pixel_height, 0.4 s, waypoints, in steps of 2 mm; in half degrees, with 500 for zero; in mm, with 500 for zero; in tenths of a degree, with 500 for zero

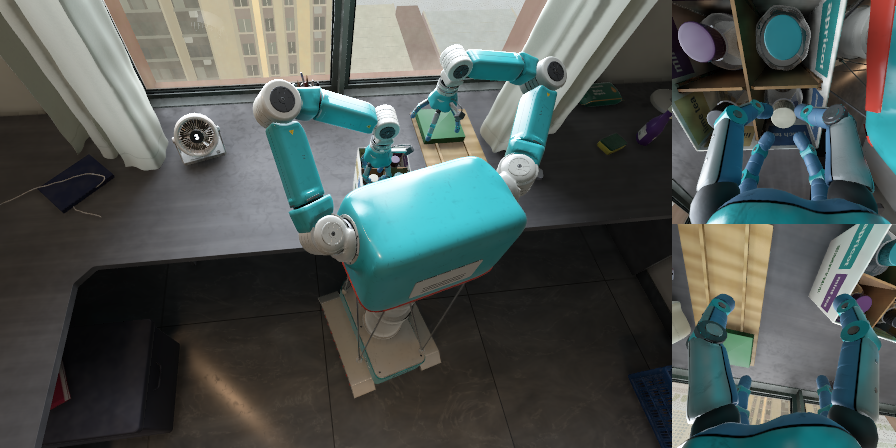R 344 853 866, 1 100 0, -91 1 40, 126, tips 0 -71 123, 71 0 123, 0 71 123, -71 0 123. L 155 929 716, 0 100 -1, 74 -1 -67, 36, tips 0 25 123, 25 0 123, 0 -25 123, -25 0 123. Base. Camera 1930, 3 87 50, 100 -4 0

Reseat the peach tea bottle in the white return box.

R434121539i501500499m500500500r500500500 L373177491500500501501t500500500i500500500m500500500r500500500 B500500500
